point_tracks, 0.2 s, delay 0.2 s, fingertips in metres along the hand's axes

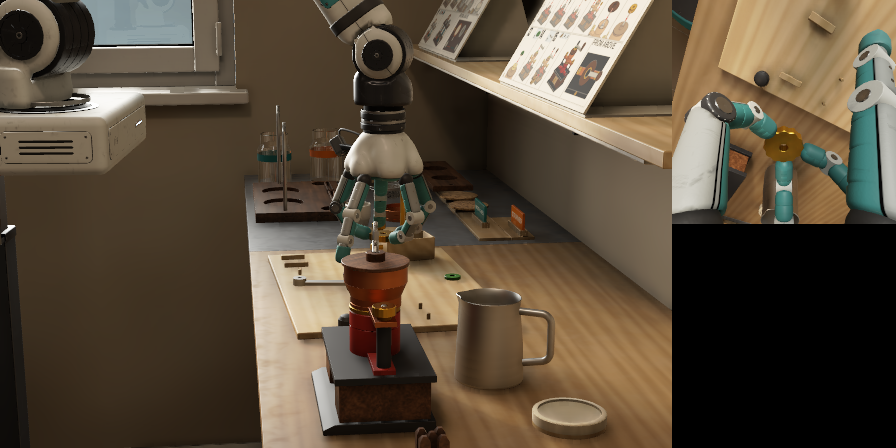R 64 22 1487, 1 97 23, 96 6 -29, 33, tips 0 -25 132, 100 -32 140, 14 20 133, -14 20 132, -92 -30 144. Base. Camera 488, -1 -97 -22
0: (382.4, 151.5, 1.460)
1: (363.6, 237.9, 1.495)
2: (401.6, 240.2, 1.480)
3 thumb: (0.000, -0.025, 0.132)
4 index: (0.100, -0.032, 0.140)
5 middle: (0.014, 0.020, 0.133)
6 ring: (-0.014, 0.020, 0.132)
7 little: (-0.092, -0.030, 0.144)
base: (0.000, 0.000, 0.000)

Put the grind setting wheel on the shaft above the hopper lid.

0: (381.7, 136.8, 1.415)
1: (367.3, 228.4, 1.437)
2: (395.5, 226.6, 1.446)
3 thumb: (0.000, -0.021, 0.130)
5 middle: (0.012, 0.016, 0.130)
6 ring: (-0.012, 0.017, 0.130)
7 little: (-0.089, -0.029, 0.145)
